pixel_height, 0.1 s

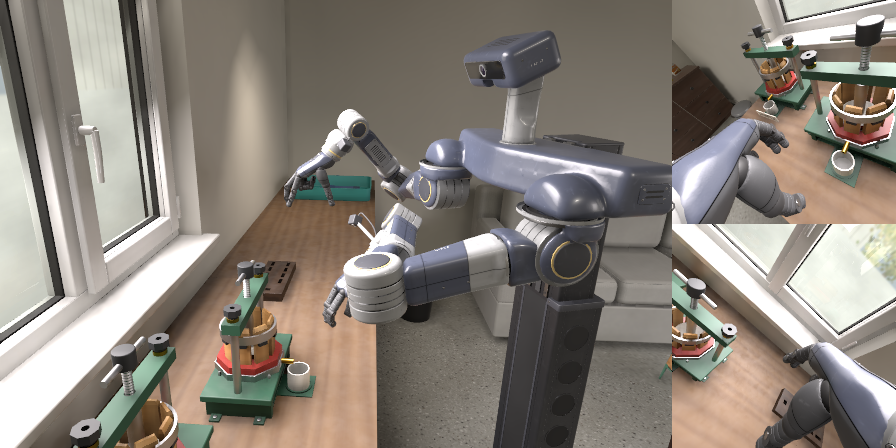R -67 334 1210, -1 100 0, -100 -1 -3, 96, tips 15 -12 123, 23 104 125, 6 106 126, -10 41 66, -21 39 59. L 20 501 901, -19 96 18, 66 -1 75, 64, tips 15 -7 125, 24 -87 126, 6 -86 125, -10 -41 66, -21 -40 59. Base. Camera 735, 0 31 95, 100 -1 0

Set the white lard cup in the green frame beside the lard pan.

done
